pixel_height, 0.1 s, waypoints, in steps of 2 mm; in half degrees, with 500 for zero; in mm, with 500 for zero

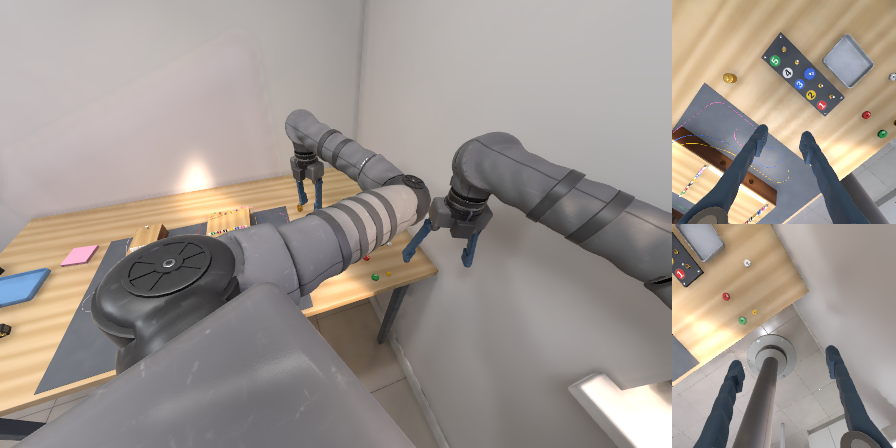R 238 428 326, 0 100 0, 99 0 -10, 124. L -86 480 591, 0 100 -1, 77 0 -63, 50. Camera 1430, 0 70 72, 100 0 0

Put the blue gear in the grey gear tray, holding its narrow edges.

R435256501 L310203475501501499500
